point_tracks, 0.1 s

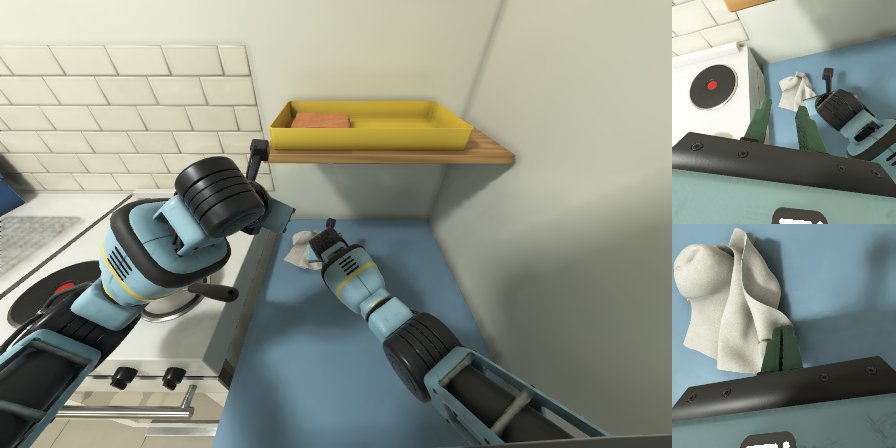R -33 117 767, -4 31 95, 100 -6 7, 2. L -129 -28 464, 0 1 100, 91 42 -1, 33. Base. Head -3 40. Camera 1400, 0 -76 -64
0: (325.4, 250.3, 0.653)
1: (322.2, 257.3, 0.767)
2: (328.5, 256.8, 0.768)
10: (250.7, 204.2, 0.344)
11: (284.2, 214.8, 0.464)
12: (261.2, 204.0, 0.464)
base: (0.000, 0.000, 0.000)
head: (-0.048, 0.700)

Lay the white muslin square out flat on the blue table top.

0: (326.4, 249.5, 0.647)
1: (323.2, 256.7, 0.760)
2: (329.1, 256.3, 0.762)
10: (250.9, 204.1, 0.344)
11: (284.4, 214.7, 0.464)
12: (261.4, 204.0, 0.464)
